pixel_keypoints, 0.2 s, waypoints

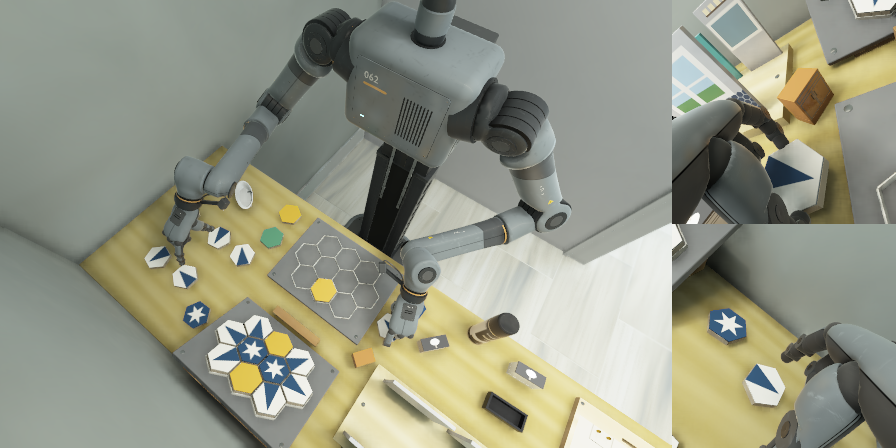R -392 55 880, -3 46 89, -59 71 -39, 71, tips 17 -13 122, 29 105 123, 6 44 75, -13 40 67. L 154 283 872, -5 50 87, 23 -84 49, 40, tips 16 -9 118, 27 -86 119, 6 -45 64, -13 -42 57. Base. Camera 1845, 3 -46 -89

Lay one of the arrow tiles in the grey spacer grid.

R341498500370511498347544502t500500500i500500500m500500500r500500500 L563623497555629494549651503t501492499i499511499m500500500r500499500 B500500500
